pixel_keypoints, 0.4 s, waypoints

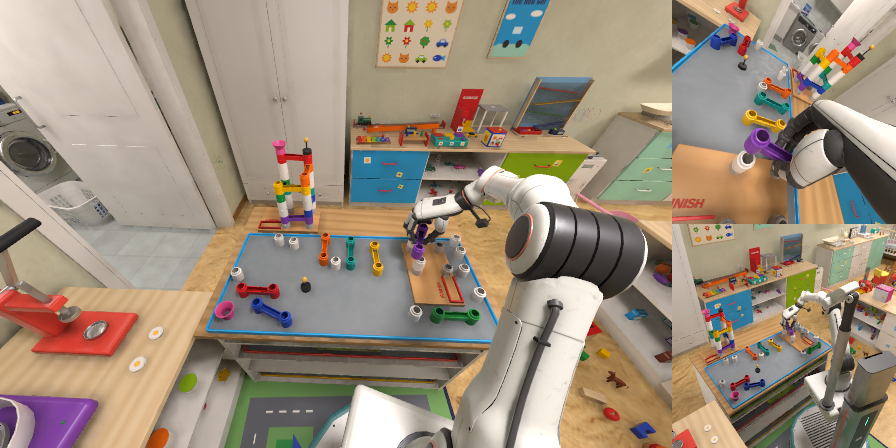R 306 55 838, 0 72 69, -93 -27 27, 18, tips 22 48 176, 33 87 178, 9 87 177, -14 60 80, -31 59 73. Base. Camera 1536, 0 -74 -68

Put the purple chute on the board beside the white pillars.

R621489513612526516607526505t501510497i500496498m500496498r500500500l501500500 B500500500
